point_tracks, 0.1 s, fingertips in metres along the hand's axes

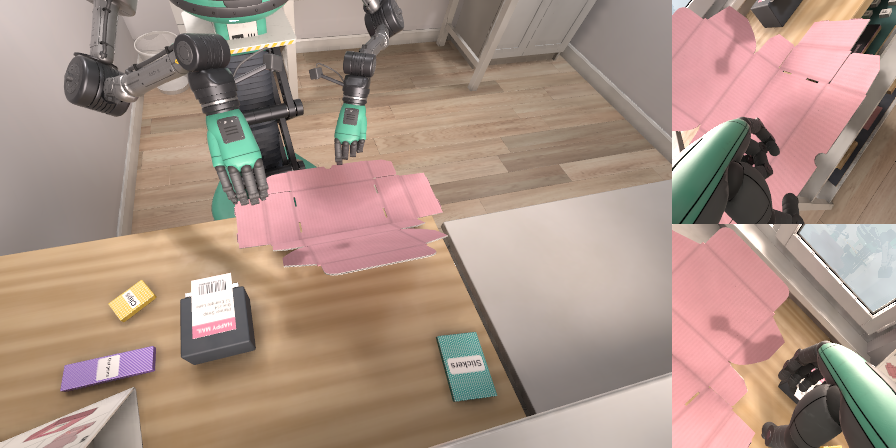R -154 -78 618, -5 54 84, 41 78 -47, 51, tips 15 14 124, 21 80 125, 4 80 125, -12 81 122, -28 82 110. L 16 -188 889, -4 49 87, 16 -86 49, 29, tips 16 -16 107, 16 -78 107, 6 -44 74, -10 -40 66, -21 -39 60. Base. Camera 1447, 5 -53 -84
0: (240.5, 131.7, 0.517)
1: (247.2, 167.9, 0.635)
2: (258.4, 195.4, 0.601)
3 thumb: (0.015, 0.014, 0.124)
4 index: (0.021, 0.080, 0.125)
5 middle: (0.004, 0.080, 0.125)
6 ring: (-0.012, 0.081, 0.122)
7 little: (-0.028, 0.082, 0.110)
10: (343.7, 118.5, 0.784)
11: (342.5, 145.9, 0.901)
12: (339.6, 159.7, 0.877)
13 thumb: (0.016, -0.016, 0.107)
14 index: (0.016, -0.078, 0.107)
15 middle: (0.006, -0.044, 0.074)
16 ring: (-0.010, -0.040, 0.066)
17 little: (-0.021, -0.039, 0.060)
base: (0.000, 0.000, 0.000)

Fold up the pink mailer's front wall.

0: (257.4, 141.0, 0.548)
1: (259.2, 174.4, 0.665)
2: (273.9, 199.7, 0.633)
5 middle: (0.004, 0.080, 0.126)
10: (345.1, 116.6, 0.791)
11: (343.2, 146.8, 0.905)
12: (340.8, 159.7, 0.878)
13 thumb: (0.016, -0.016, 0.106)
